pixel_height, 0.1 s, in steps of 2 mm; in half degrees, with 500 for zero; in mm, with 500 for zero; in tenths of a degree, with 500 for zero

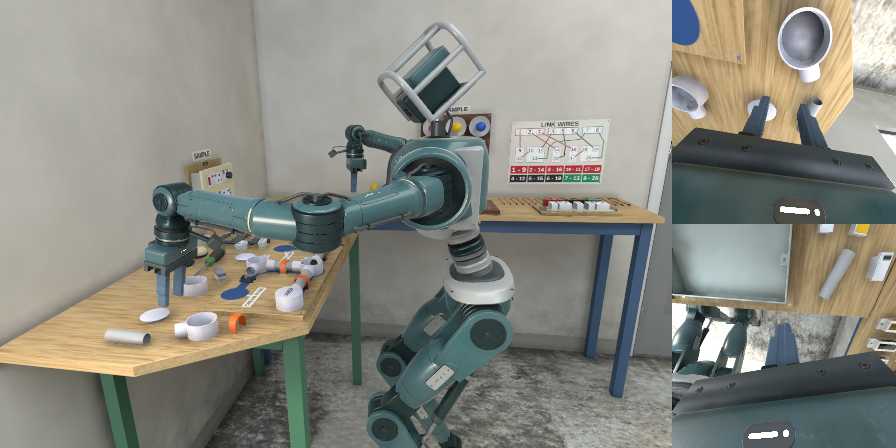R 57 274 1507, -5 100 -1, -10 0 99, 0. L -357 349 761, -19 98 5, -23 0 -97, 39. Base. Camera 1277, -1 26 96, 100 4 0

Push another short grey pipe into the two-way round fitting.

R353188501500500500500 L147304463501500504500 B500500500
